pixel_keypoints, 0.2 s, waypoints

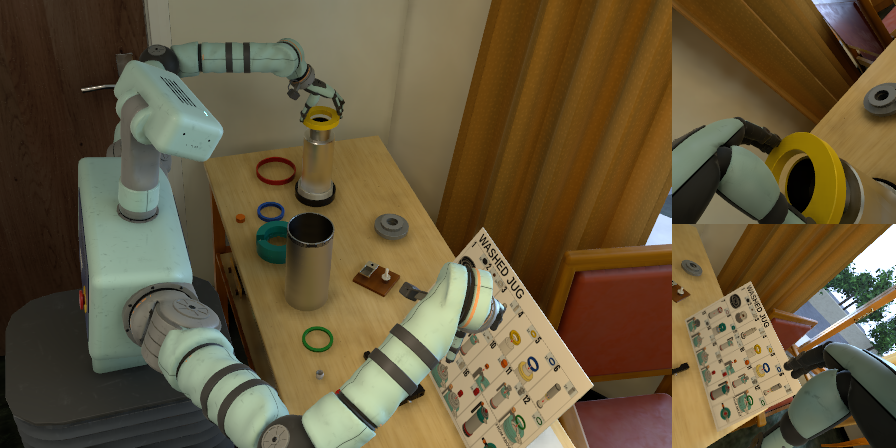R 203 173 1109, -7 75 66, 69 -44 58, 81, tips 13 -10 103, 18 89 104, 3 90 105. L -35 -271 1853, -7 71 70, -95 17 -27, 81, tips 13 12 102, 17 -85 105, 4 -84 105. Base. Camera 1290, 7 -74 -67

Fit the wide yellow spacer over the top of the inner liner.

R649587500t500500500i500500500m500500500 L484282497467346501500336497t498492501i500509502m500508501 B500500500
